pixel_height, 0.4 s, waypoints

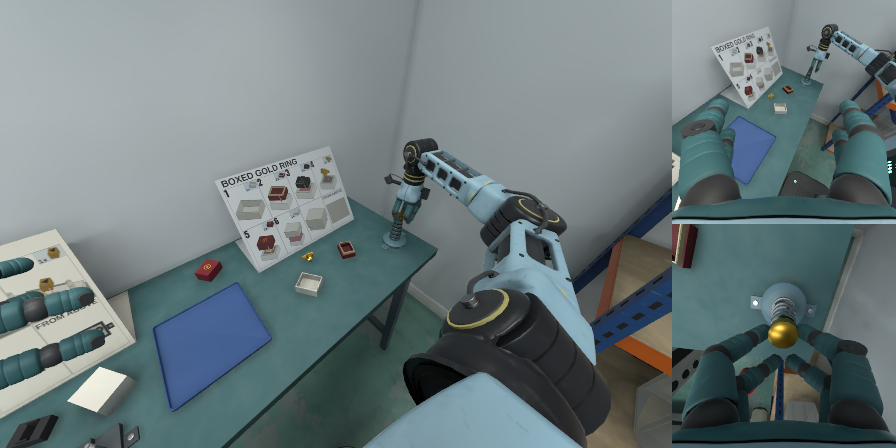R 227 448 592, 0 100 0, 64 0 77, 24, tips 18 -20 130, 19 20 130, -19 10 127, -19 -10 127. L -254 174 109, 42 40 81, 91 -17 -39, 112, tips 19 66 131, 19 -66 131, -19 -66 131, -19 66 131. Base. Camera 564, 0 63 78, 100 0 0

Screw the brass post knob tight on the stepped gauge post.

R399218117501610500485t500511497i500483494m500495499r500505499 L040301391500500500500
